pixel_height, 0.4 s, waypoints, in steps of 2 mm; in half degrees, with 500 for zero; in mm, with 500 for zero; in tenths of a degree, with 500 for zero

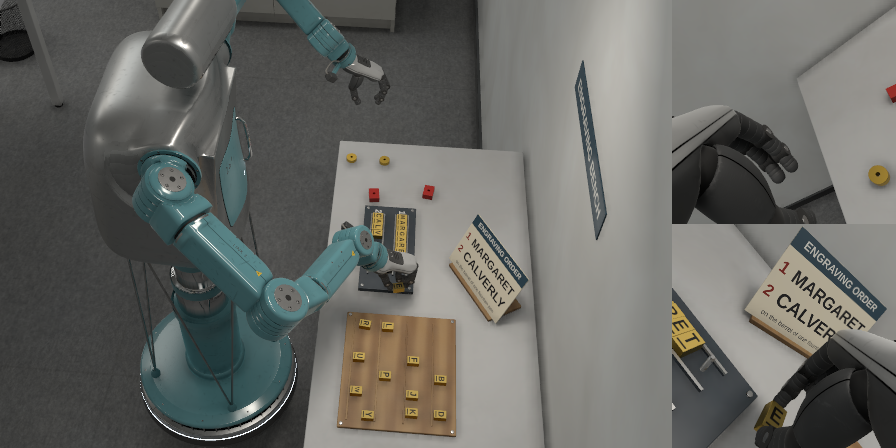R 145 1585 1134, 4 100 1, 99 -4 14, 11, tips 15 28 124, 15 63 125, 7 44 64. L 82 1468 1633, 0 100 -1, -99 0 -16, 35, tips 15 -22 124, 24 -72 125, 6 -72 125. Base. Camera 2446, 0 77 64, 100 0 0

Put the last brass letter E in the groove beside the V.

R384249432500518500489t501514496i502487496m500501499 L367098489500500500501t500500500i500500500m500500500 B500500500
